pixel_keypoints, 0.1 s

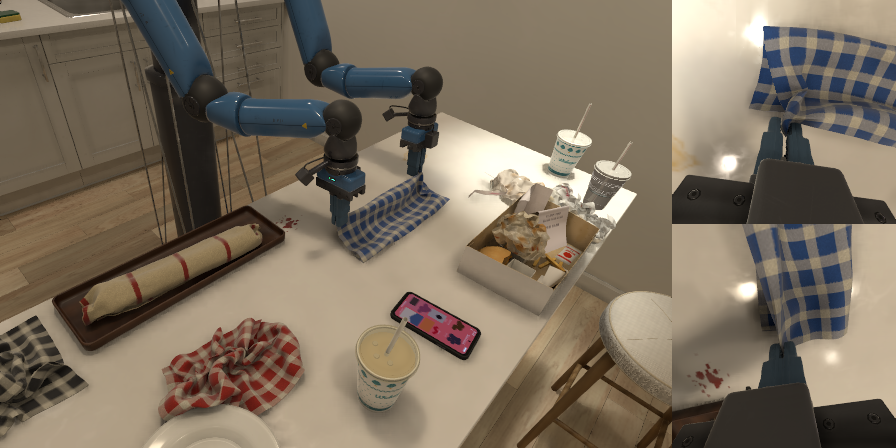R 8 -12 943, -1 82 57, 73 40 -55, 3. L 205 -141 1131, -2 83 56, -67 41 -62, 9. Base. Camera 1560, 9 -77 -63

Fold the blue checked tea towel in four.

R504418501498487503507494499 L583354501575421503579416498 B500500500
